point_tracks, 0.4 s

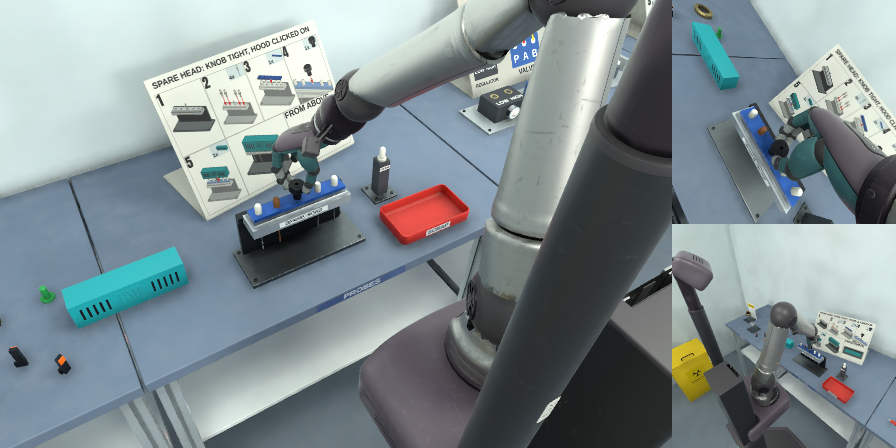R -70 -72 953, 0 70 71, -88 -34 33, 20, tips 15 28 124, 24 64 125, 7 62 125, -10 43 56, -22 42 51. Base. Camera 1657, 1 -70 -71
0: (292.3, 126.9, 0.867)
1: (305.5, 186.2, 0.946)
2: (286.3, 179.0, 0.960)
3: (0.015, 0.028, 0.124)
4: (0.024, 0.064, 0.125)
5: (0.007, 0.062, 0.125)
6: (-0.010, 0.043, 0.056)
7: (-0.022, 0.042, 0.051)
base: (0.000, 0.000, 0.000)

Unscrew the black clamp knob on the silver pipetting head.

0: (292.8, 127.1, 0.868)
1: (302.7, 181.6, 0.956)
2: (288.9, 184.5, 0.950)
3: (0.017, 0.052, 0.116)
4: (0.022, 0.050, 0.121)
5: (0.006, 0.051, 0.120)
6: (-0.011, 0.043, 0.056)
7: (-0.021, 0.041, 0.051)
